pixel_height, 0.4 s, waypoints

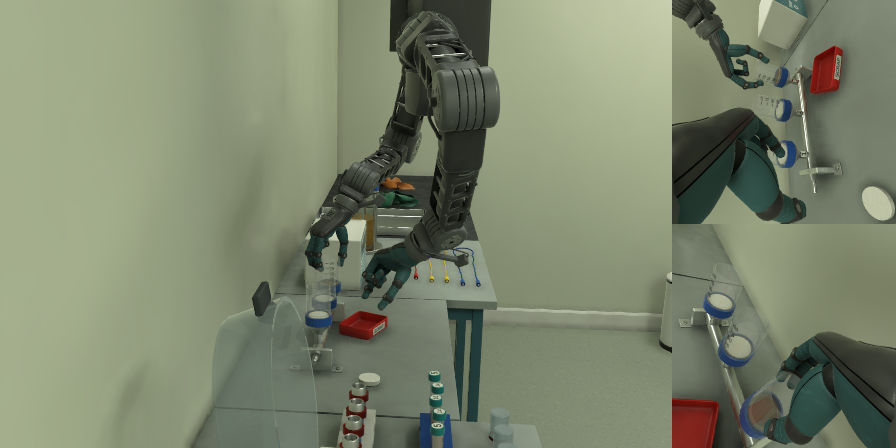R -13 553 1821, 0 100 0, -83 1 -55, 46, tips 15 15 124, 24 77 125, 6 77 125, -10 41 58. L 84 544 1539, -52 82 -24, 41 -1 -91, 38, tips 15 -11 125, 15 -83 126, 6 -44 74, -10 -40 66. Base. Camera 718, 0 24 97, 100 -1 0

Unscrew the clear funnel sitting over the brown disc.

R329263163500410499485t500519497i499490499m500490498r500501498 L374297174500500500501t500500500i500500500m500500500r500500500 B500500500
